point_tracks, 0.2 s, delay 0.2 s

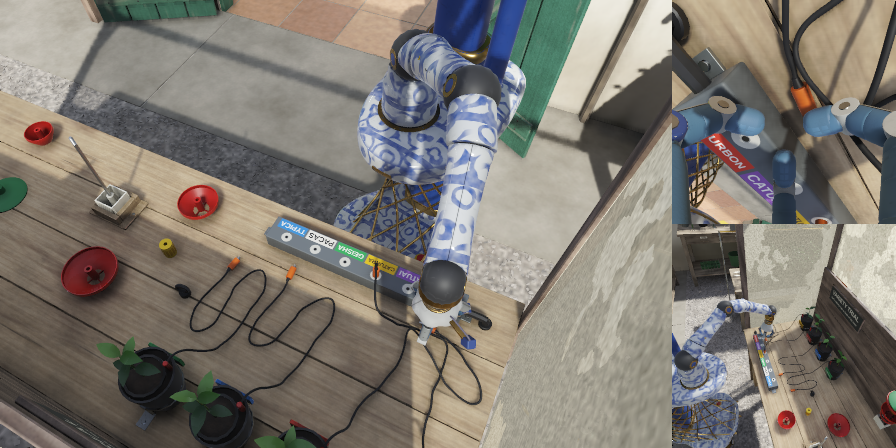R 201 190 1024, 12 39 91, -99 10 9, 31, tips 0 -24 133, 20 12 132, -20 12 132. Base. Camera 1805, -4 -55 -83
0: (436.4, 300.5, 0.915)
1: (445.1, 314.0, 1.022)
2: (420.1, 316.2, 1.026)
3: (0.000, -0.024, 0.133)
4: (0.020, 0.012, 0.132)
5: (-0.020, 0.012, 0.132)
base: (0.000, 0.000, 0.000)

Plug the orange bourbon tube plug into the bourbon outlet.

0: (432.0, 313.3, 0.929)
1: (441.7, 323.8, 1.037)
2: (416.7, 325.9, 1.042)
